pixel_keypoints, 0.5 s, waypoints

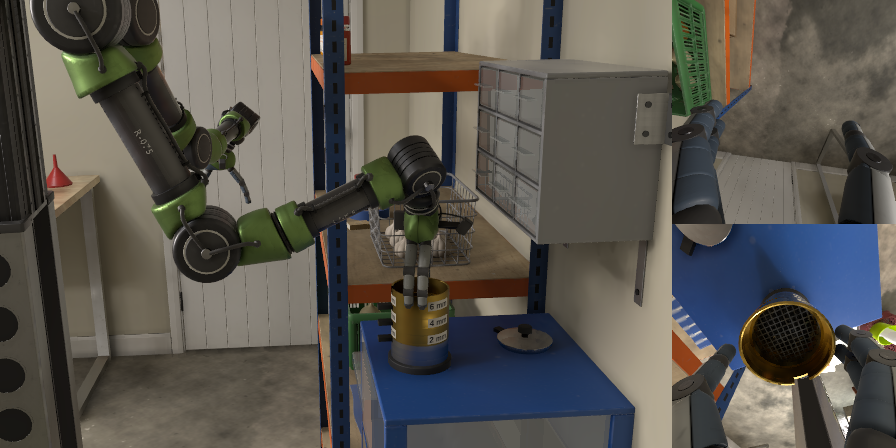R 146 108 1272, 2 96 26, -24 26 -94, 109, tips 0 -64 145, 12 63 147, -12 62 147. L -325 -71 2090, 2 97 26, -99 6 -15, 126, tips 0 75 145, 12 -74 147, -12 -74 147. Base. Camera 578, -2 -97 -26

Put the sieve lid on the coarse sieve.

R581443534598531510587552541t500525500i500476500m500496500 L383399500360464500411459500 B500500500
